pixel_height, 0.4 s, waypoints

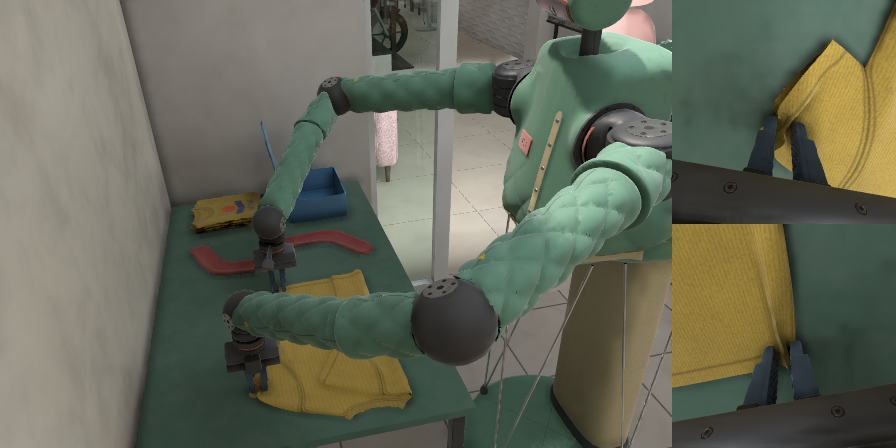R -221 909 1232, 0 100 0, -98 0 -19, 14. L -234 909 873, -1 100 0, 98 1 19, 16. Base. Camera 923, -3 50 86, 100 7 0

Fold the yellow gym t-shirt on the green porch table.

R281287011500500500491 L261385012500500499489 B500500500
